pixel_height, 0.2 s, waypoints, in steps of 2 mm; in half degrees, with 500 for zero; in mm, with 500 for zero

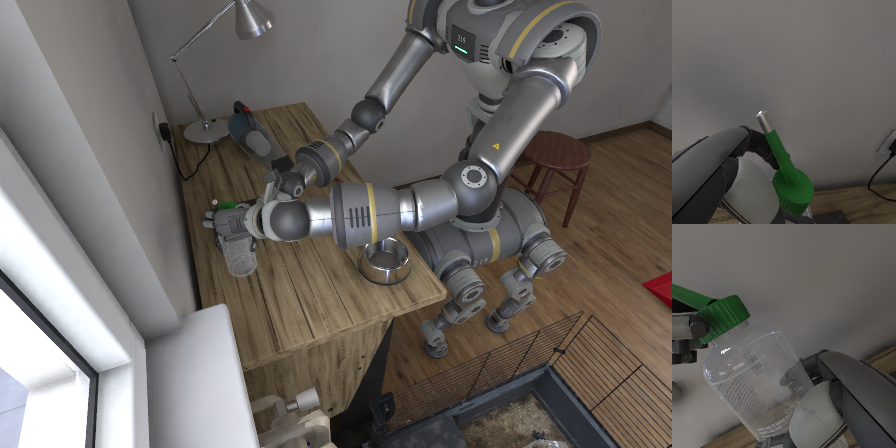R -226 628 594, -5 31 -95, -100 0 6, 58, tips 12 5 104, 18 75 105, 3 76 105, -10 78 102, -23 76 92. L -227 524 597, -32 50 81, 93 -1 37, 57, tips 12 -4 104, 20 -74 106, 6 -74 105, -8 -34 55, -18 -33 50. Camera 1453, 0 69 73, 100 1 0

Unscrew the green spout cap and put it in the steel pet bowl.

R236246412500501500486t503553480i499469495m501483498r501491500l500497501 L226210464500500500495t500495500i500503499m500504500l501500500
